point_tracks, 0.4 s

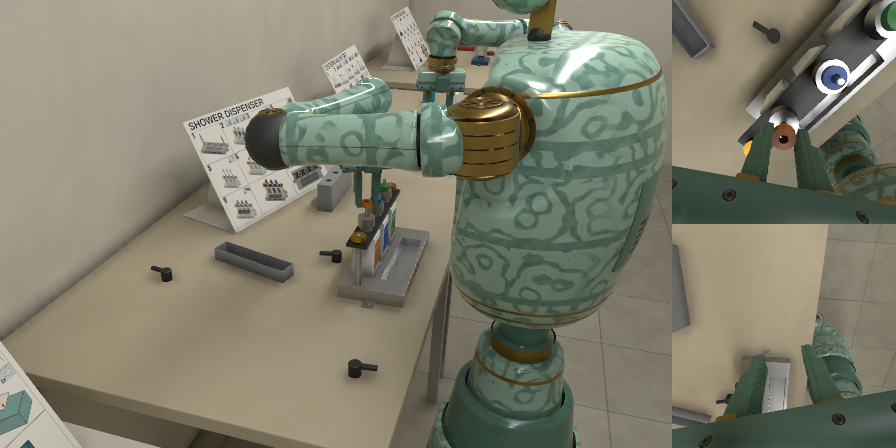R 250 -260 1544, -1 89 45, 100 2 -1, 37. L 63 -50 1287, 1 89 45, 98 -10 18, 23. Base. Camera 730, 0 -89 -45
0: (440.5, 68.7, 1.489)
1: (424.6, 117.3, 1.544)
2: (447.7, 117.7, 1.543)
10: (366.6, 143.5, 1.233)
11: (375.7, 197.9, 1.291)
12: (355.4, 199.8, 1.283)
base: (0.000, 0.000, 0.000)

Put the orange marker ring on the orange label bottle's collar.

10: (366.5, 148.4, 1.237)
11: (370.2, 202.9, 1.293)
12: (360.7, 203.8, 1.290)
